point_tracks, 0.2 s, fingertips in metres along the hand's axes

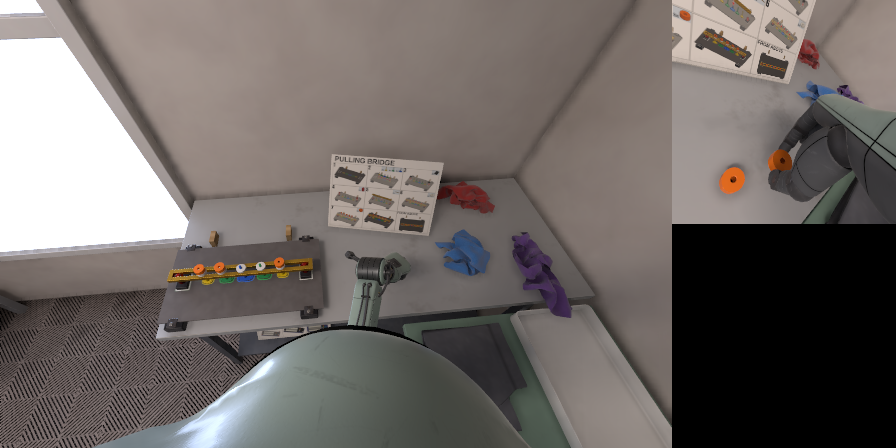R 176 183 954, 0 60 80, 77 -52 38, 13, tips 19 33 148, 21 79 150, 8 52 78, -13 50 69. Base. Head 10 53. Camera 948, 0 -61 -80
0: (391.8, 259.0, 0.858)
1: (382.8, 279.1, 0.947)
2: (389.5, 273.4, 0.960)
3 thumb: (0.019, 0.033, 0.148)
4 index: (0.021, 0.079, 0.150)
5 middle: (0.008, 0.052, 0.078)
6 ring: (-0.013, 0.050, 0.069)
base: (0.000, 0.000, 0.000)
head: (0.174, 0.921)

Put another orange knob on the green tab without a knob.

0: (381.8, 253.4, 0.835)
1: (375.7, 273.9, 0.926)
2: (378.9, 269.5, 0.936)
3 thumb: (0.021, 0.051, 0.143)
4 index: (0.023, 0.061, 0.144)
5 middle: (0.008, 0.053, 0.077)
6 ring: (-0.013, 0.050, 0.068)
head: (0.172, 0.921)
